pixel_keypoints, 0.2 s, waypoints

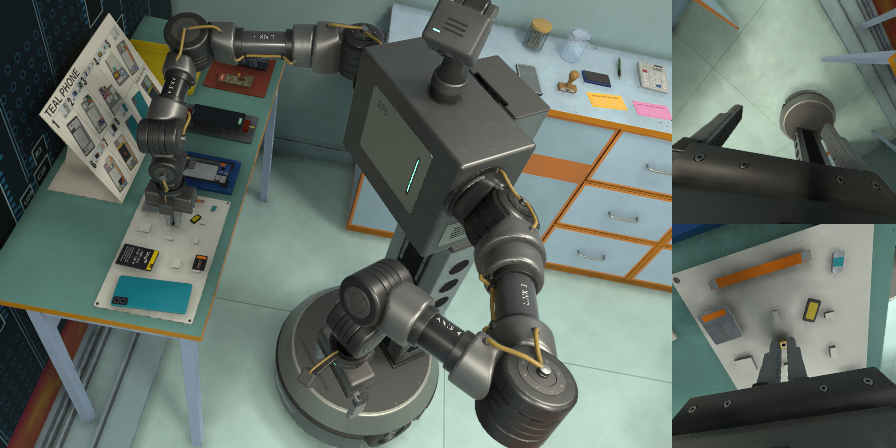R -402 -7 1462, -15 62 77, 98 21 2, 10. L 1 278 1037, -15 62 77, -46 -74 50, 110. Base. Camera 2011, 15 -62 -77

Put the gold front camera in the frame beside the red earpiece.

R335440499333486499342489499 L511688500 B500500500
